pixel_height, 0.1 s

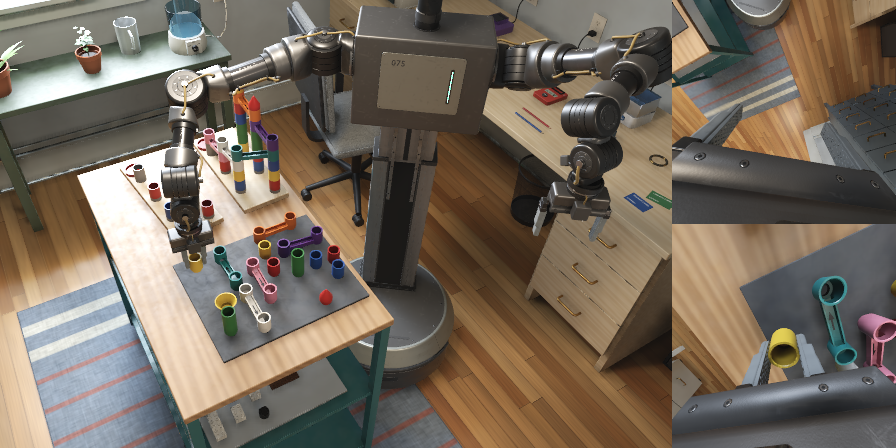R -343 1276 1111, -1 100 -1, 93 1 37, 35. L 528 949 933, 0 100 -1, 99 0 -11, 110. Base. Camera 1368, 2 71 70, 100 -3 0

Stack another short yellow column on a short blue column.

R187242113500500500490 L564231420500500500500 B500500500
